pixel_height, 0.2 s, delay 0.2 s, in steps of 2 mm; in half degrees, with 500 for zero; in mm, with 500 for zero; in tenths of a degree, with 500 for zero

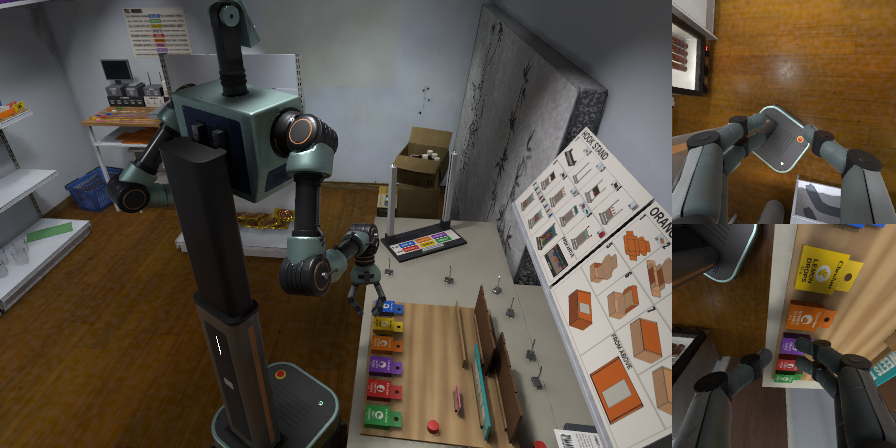R 67 938 952, 4 92 -39, 100 -1 7, 24, tips 0 -21 145, 12 20 146, -12 20 147. L -495 917 1295, -32 93 -17, 10 22 97, 39, tips 0 29 146, 12 -28 146, -12 -28 147. Base. Camera 1878, -2 55 84, 100 3 0

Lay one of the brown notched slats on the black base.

R402307469494493493501t500501500i500500500m500500500 L208243480500500500501t500500500i500500500m500500500 B500500500
